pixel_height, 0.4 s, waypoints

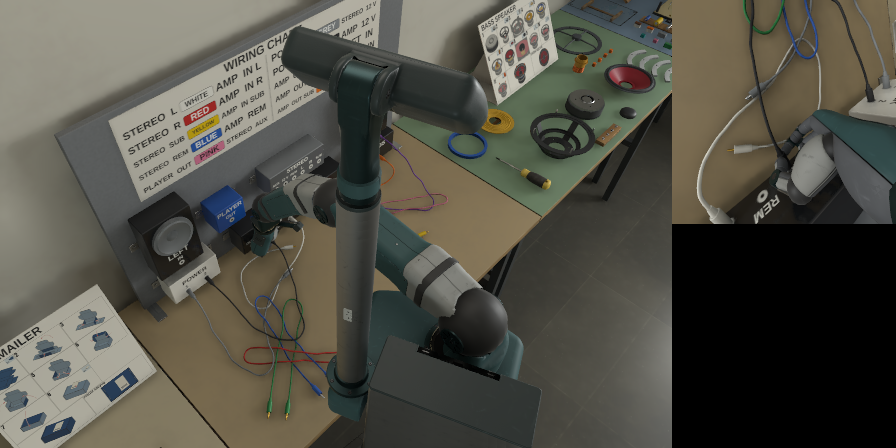R -192 1281 1004, 16 71 68, -53 64 -55, 1, tips 18 35 106, 18 56 108, 7 46 62. Base. Camera 1326, 0 77 64, 100 0 0

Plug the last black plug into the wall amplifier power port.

R270240045500500500499t501505498i501495497m500500500 B500500500
